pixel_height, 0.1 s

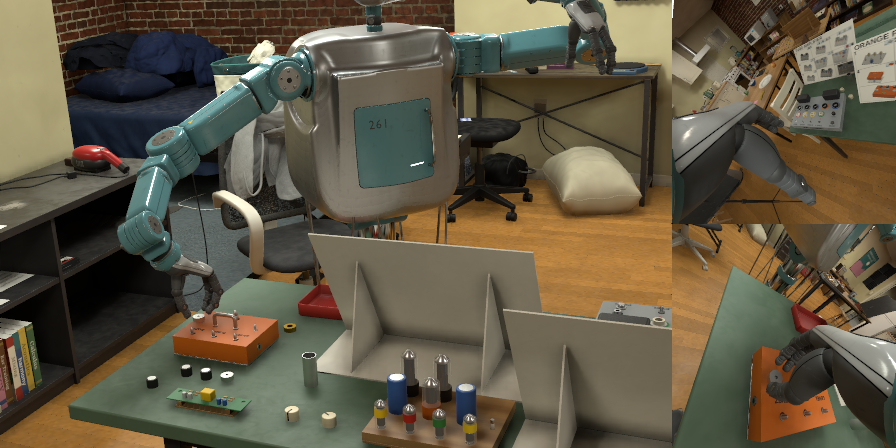R -330 732 1740, -1 100 0, 83 0 56, 28, tips 16 25 124, 24 68 125, 6 68 125. L 515 314 1960, 0 100 0, -41 0 91, 96, tips 15 12 123, 21 -106 124, 4 -106 125. Base. Camera 807, -2 31 95, 100 6 0

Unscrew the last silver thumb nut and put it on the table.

R196308075500549500501t499500500i500501500m500500500 L585065493 B500500500
